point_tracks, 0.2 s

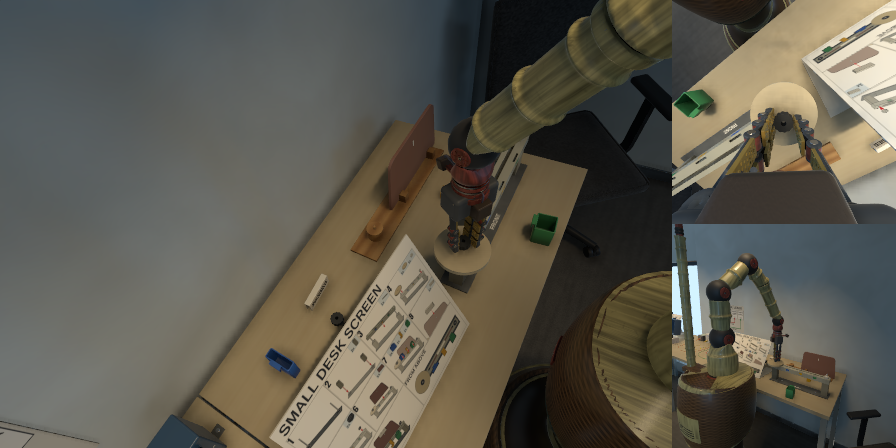R 269 33 863, 18 58 79, -88 45 -13, 30. Base. Camera 929, -18 -57 -80
0: (466.4, 203.6, 0.768)
1: (472.0, 233.3, 0.866)
2: (452.2, 244.1, 0.860)
base: (0.000, 0.000, 0.000)

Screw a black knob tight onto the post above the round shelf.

0: (466.0, 205.3, 0.771)
1: (469.8, 235.6, 0.869)
2: (453.8, 244.4, 0.864)
